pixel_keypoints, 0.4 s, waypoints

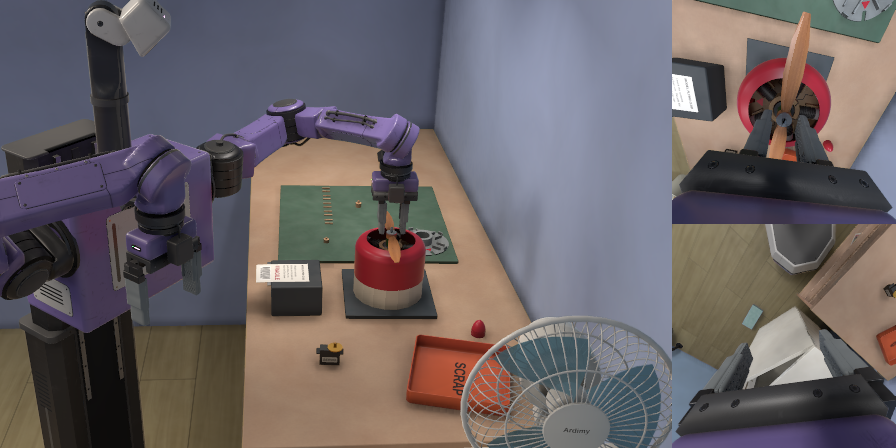R -250 111 1229, -3 89 45, 57 -36 74, 94. L 122 6 1813, -3 89 45, 100 1 5, 35. Base. Camera 1803, 3 -89 -45

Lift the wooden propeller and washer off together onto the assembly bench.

R326503500 L558436504567510504542510504 B500500500
